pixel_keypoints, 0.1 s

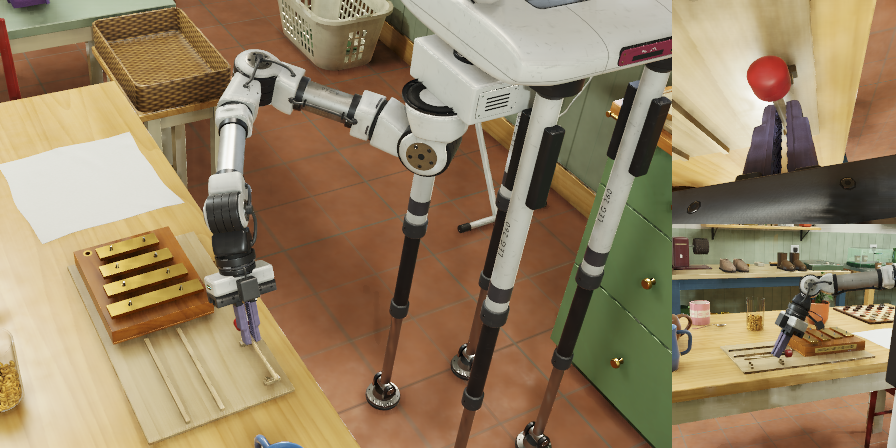R -149 194 1551, 16 95 26, 87 -26 42, 7. Camera 1182, 7 -77 -63

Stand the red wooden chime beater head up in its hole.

R395534481400632487410627486
